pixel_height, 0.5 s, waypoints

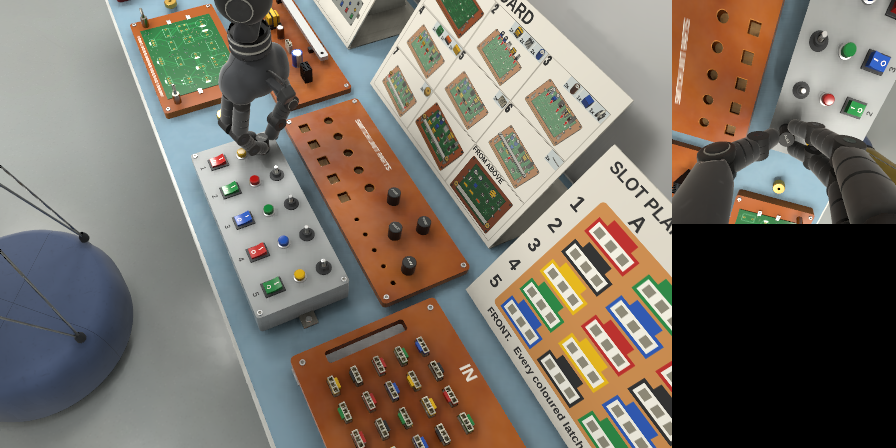R -116 700 651, 0 100 1, -77 0 -63, 9, tips 0 -17 176, 15 14 178, -15 15 177. Base. Camera 779, 1 83 56, 100 -1 0

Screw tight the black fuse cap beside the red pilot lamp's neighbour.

R262135079499612501491t500512495i500490496m500493497 B500500500
